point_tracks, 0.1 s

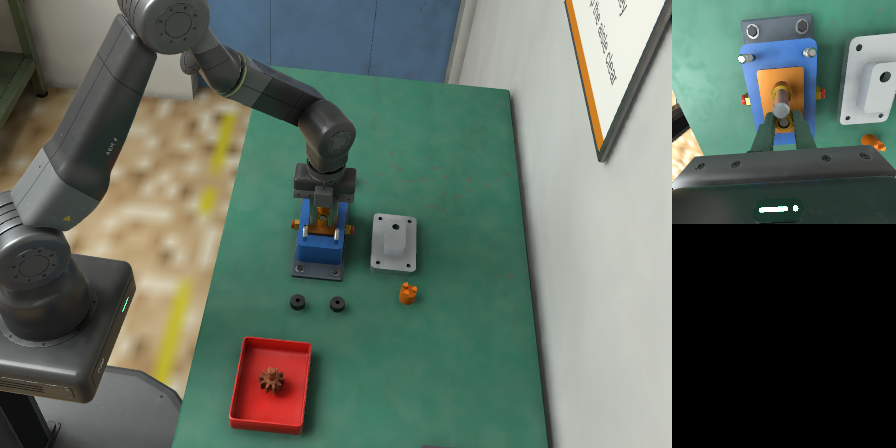R -25 -11 1464, -6 66 75, 100 9 -1, 23. Base. Camera 1175, 6 -66 -75
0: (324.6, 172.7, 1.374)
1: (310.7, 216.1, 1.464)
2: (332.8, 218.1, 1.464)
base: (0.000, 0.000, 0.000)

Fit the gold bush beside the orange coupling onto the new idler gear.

0: (324.9, 172.6, 1.374)
1: (302.4, 215.2, 1.464)
2: (341.6, 219.0, 1.464)
